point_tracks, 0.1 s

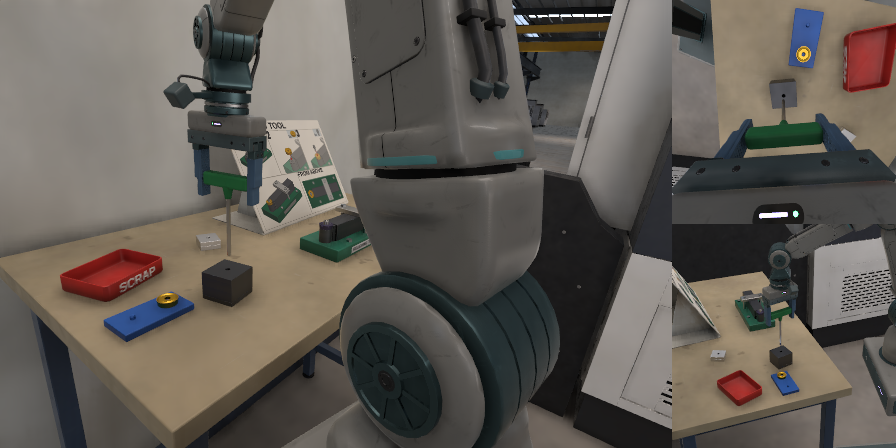R -172 -51 582, -8 94 33, -93 -20 32, 83. Base. Camera 338, 8 -94 -32
0: (226.0, 113.0, 0.542)
1: (254.7, 196.9, 0.565)
2: (200.9, 185.9, 0.598)
base: (0.000, 0.000, 0.000)

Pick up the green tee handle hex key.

0: (241.3, 92.9, 0.554)
1: (266.3, 175.3, 0.578)
2: (217.9, 166.8, 0.609)
